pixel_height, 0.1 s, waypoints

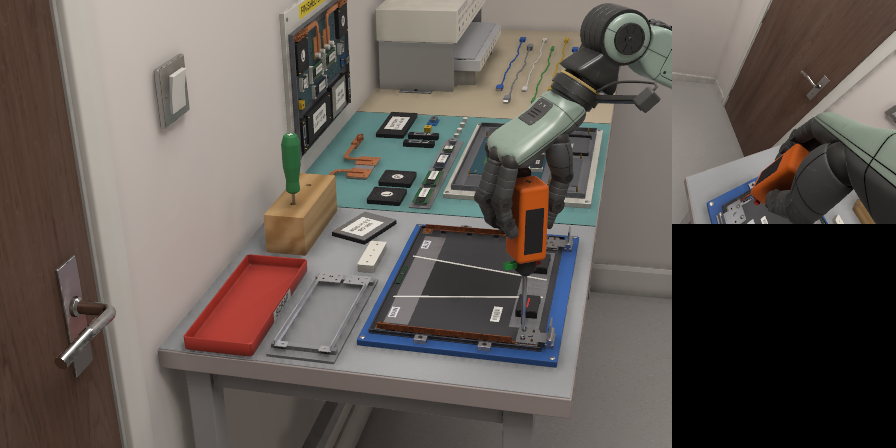R 224 566 1223, -2 100 0, -95 -2 -32, 35, tips 21 29 148, 31 83 150, 9 83 150, -14 52 67. Base. Camera 753, -2 42 91, 100 5 0

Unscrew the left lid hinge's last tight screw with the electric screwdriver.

R526218188500500500485t505546481i497477492m498476490r500500500 B500500500
